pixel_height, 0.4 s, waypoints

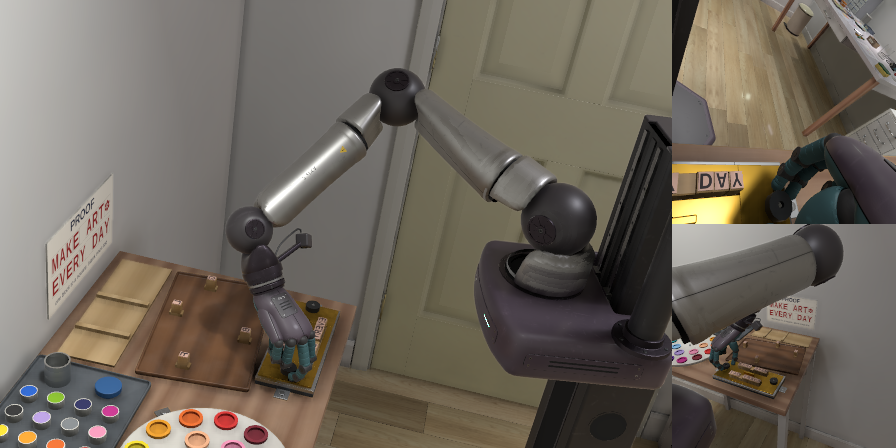R 59 969 1173, 0 100 0, 69 0 -72, 29, tips 15 25 125, 24 69 125, 6 69 125, -10 40 65, -21 40 58. Base. Camera 1005, 7 51 86, 99 -14 0

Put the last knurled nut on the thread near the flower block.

R287363038500432500499t500500500m501500500r500500500l500500500 B500500500
